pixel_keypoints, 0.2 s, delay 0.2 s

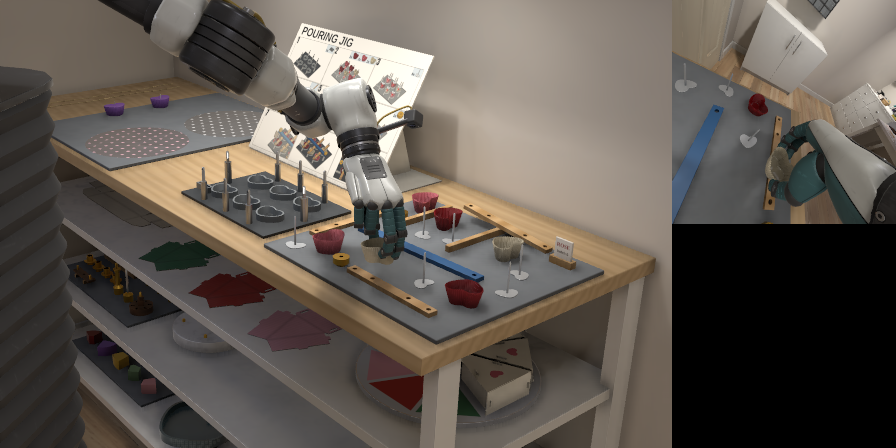R 71 31 1443, -1 93 38, 36 36 -86, 39, tips 15 18 124, 24 75 126, 6 69 125, -10 43 56, -22 42 51. Base. Camera 1447, 1 -92 -38

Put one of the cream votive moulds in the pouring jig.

R547420499539522494551537503t501508499i499492499m500499499r500500500l500500500 B444467500
